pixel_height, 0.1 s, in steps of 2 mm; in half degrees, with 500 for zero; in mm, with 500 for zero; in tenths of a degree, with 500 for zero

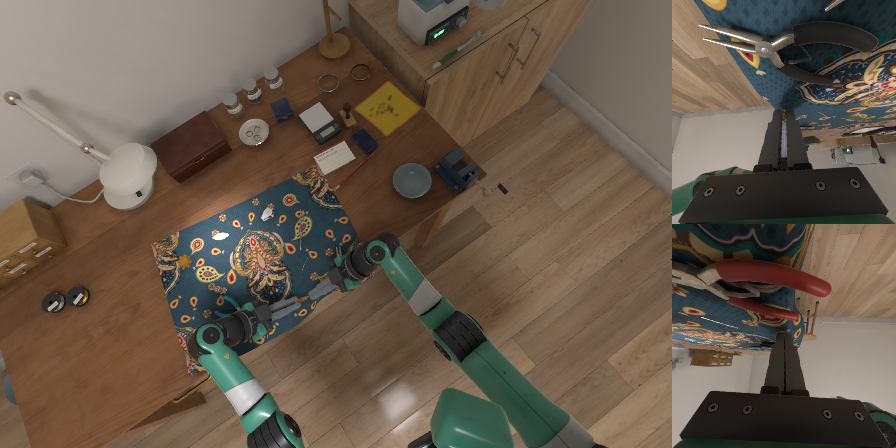R -146 928 115, -72 61 -32, 41 0 -91, 0. L -198 922 91, 60 70 38, -53 0 84, 6. Base. Camera 1697, -9 95 31, 100 10 0

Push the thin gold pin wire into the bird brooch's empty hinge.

R314293385500500500500 L293302388500500500497 B500500500
